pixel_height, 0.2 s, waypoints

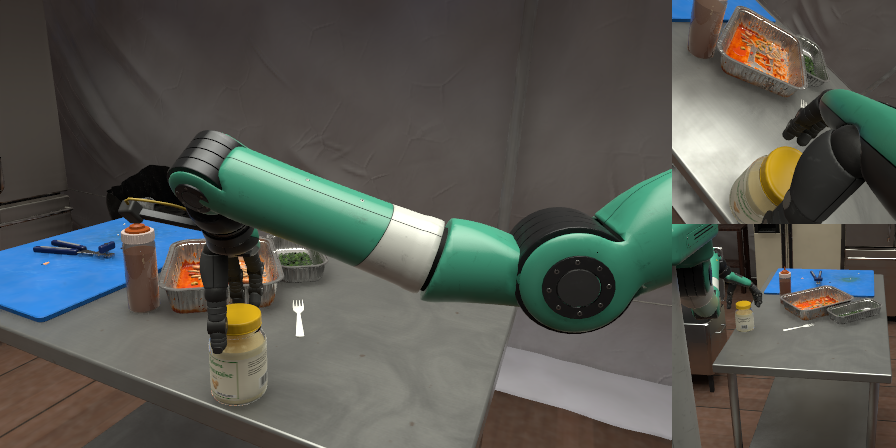R -143 325 632, 0 100 0, 8 0 100, 110, tips 21 -7 153, 30 122 155, 6 126 154. Camera 450, 1 28 96, 100 -2 0

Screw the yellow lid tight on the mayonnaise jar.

R239291166500495500509t500493499i500506499m500505500
